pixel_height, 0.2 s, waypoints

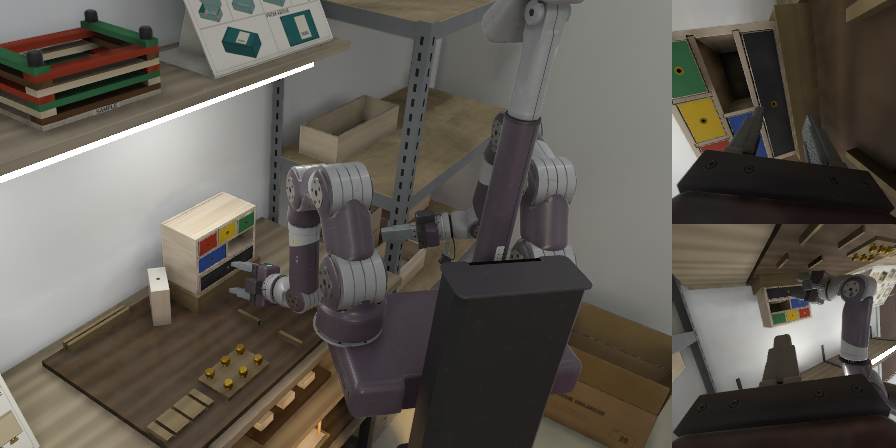R 190 831 1364, -97 26 5, -5 -1 -100, 0. L -164 957 1320, -74 28 62, -1 91 -42, 54. Base. Camera 1042, 4 51 86, 100 -8 0

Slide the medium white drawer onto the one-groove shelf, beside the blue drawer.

R386233211500500500501 L235279088482508499500 B500500500
